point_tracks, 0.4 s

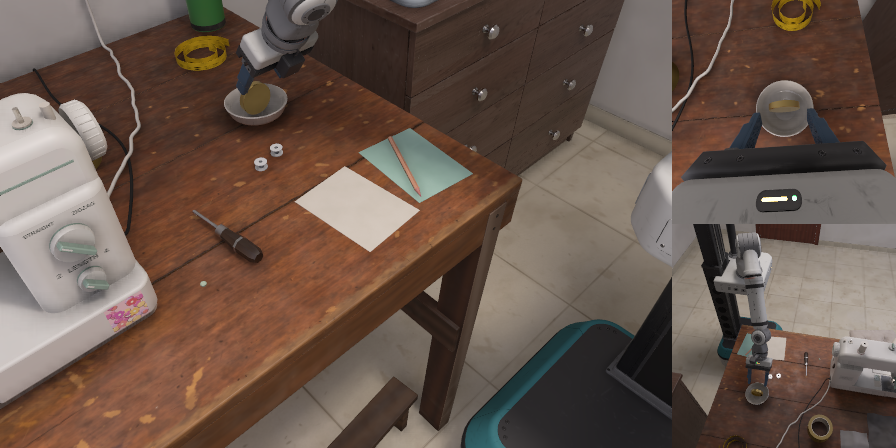R -121 -240 927, -36 28 89, 75 -48 45, 65. Camera 1351, -3 -70 -71
0: (281.4, 34.4, 0.821)
1: (239.6, 86.1, 0.908)
2: (281.8, 67.2, 0.947)

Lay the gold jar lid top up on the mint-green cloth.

0: (278.8, 53.0, 0.852)
1: (238.7, 101.1, 0.939)
2: (279.8, 82.3, 0.978)
